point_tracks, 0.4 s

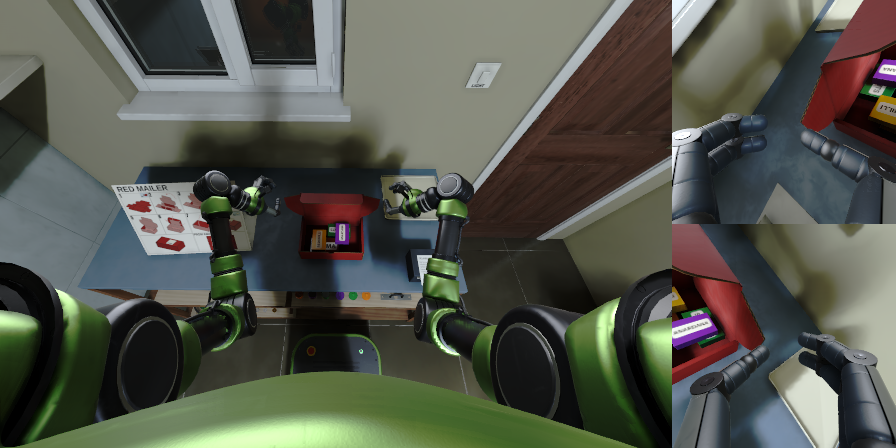R 192 -99 840, -41 -30 86, 52 -85 -4, 31, tips 0 -25 145, 12 23 146, -12 23 146. L -210 -108 847, 42 -32 85, 46 88 11, 32, tips 0 25 129, 12 -24 131, -12 -24 131. Base. Camera 911, 0 -50 -87
0: (413.4, 202.5, 0.737)
1: (385.9, 201.1, 0.841)
2: (393.6, 188.7, 0.839)
3: (0.000, -0.025, 0.145)
4: (0.012, 0.023, 0.146)
5: (-0.012, 0.023, 0.146)
10: (251.5, 200.8, 0.745)
11: (279.3, 199.0, 0.850)
12: (272.2, 186.0, 0.844)
13: (0.000, 0.025, 0.129)
14: (0.012, -0.024, 0.131)
15: (-0.012, -0.024, 0.131)
base: (0.000, 0.000, 0.000)

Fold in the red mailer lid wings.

0: (406.4, 204.7, 0.759)
1: (379.3, 202.7, 0.860)
2: (386.5, 190.3, 0.858)
10: (258.0, 201.3, 0.776)
11: (285.9, 200.4, 0.876)
12: (279.2, 187.8, 0.874)
15: (-0.012, -0.023, 0.131)
